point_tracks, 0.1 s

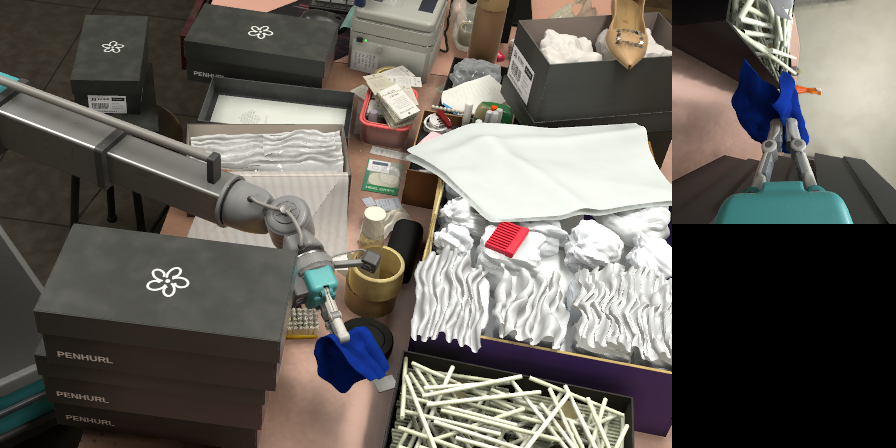R 6 156 1341, 38 80 -46, 19 -56 -81, 2. Camera 1913, 7 -74 -67
0: (307.8, 265.0, 1.397)
1: (338.1, 339.8, 1.350)
2: (341.3, 332.3, 1.332)

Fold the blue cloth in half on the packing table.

0: (307.5, 268.9, 1.402)
1: (337.5, 343.9, 1.356)
2: (341.0, 335.6, 1.336)
